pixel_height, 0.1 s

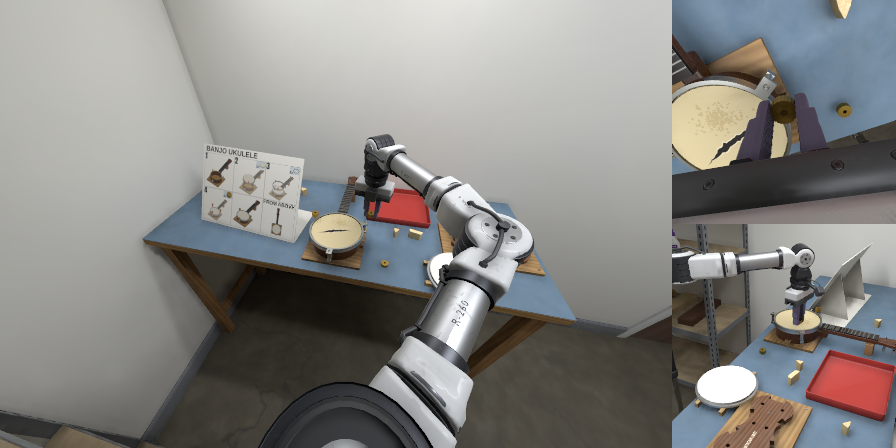R 118 468 586, 0 100 0, 91 0 -41, 22. Base. Camera 598, 0 66 75, 100 0 0

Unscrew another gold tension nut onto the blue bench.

R383218132499555501478 B500500500
